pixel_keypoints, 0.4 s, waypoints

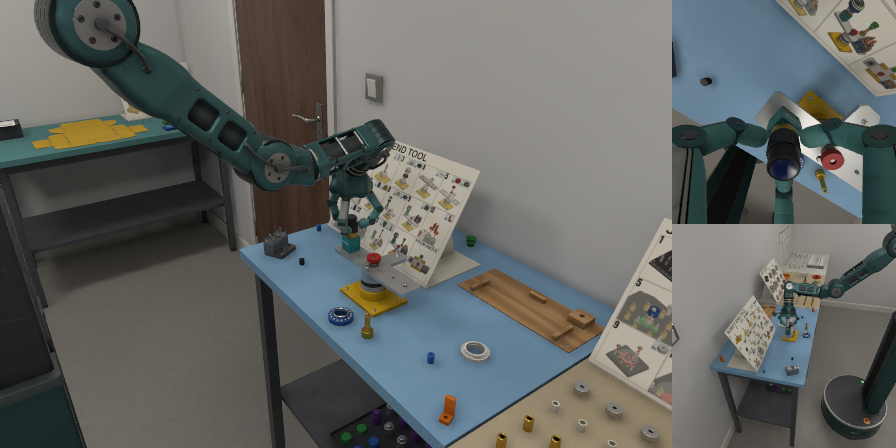R 35 12 1204, 1 90 44, 67 32 -67, 36, tips 0 -27 137, 23 13 136, -23 13 136. Base. Camera 1529, -2 -90 -44

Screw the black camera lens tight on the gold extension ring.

R514435500507502498521511502t500505500i496498500m504498500
